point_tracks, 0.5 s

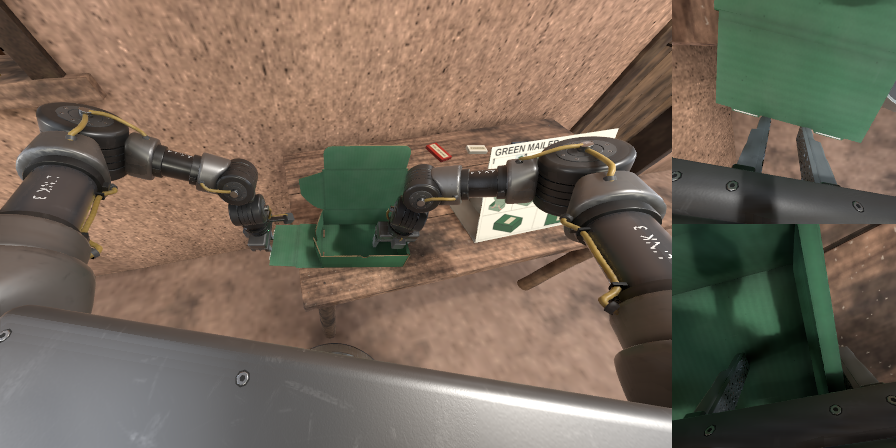R 170 61 734, -2 41 91, 100 0 2, 79. L -214 61 731, -2 46 89, 1 89 -46, 30. Base. Head 8 55. Camera 650, 0 -58 -82
0: (398.0, 227.3, 0.624)
1: (372.5, 242.1, 0.733)
2: (403.2, 242.0, 0.735)
10: (257.9, 225.5, 0.624)
11: (267.3, 249.4, 0.720)
12: (269.1, 235.1, 0.742)
base: (0.000, 0.000, 0.000)
head: (0.141, 0.959)

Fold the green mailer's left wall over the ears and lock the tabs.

0: (396.1, 229.8, 0.634)
1: (372.1, 244.1, 0.744)
2: (402.8, 243.8, 0.743)
10: (257.3, 217.6, 0.619)
11: (270.2, 245.9, 0.706)
12: (272.1, 232.2, 0.733)
base: (0.000, 0.000, -0.001)
head: (0.138, 0.958)
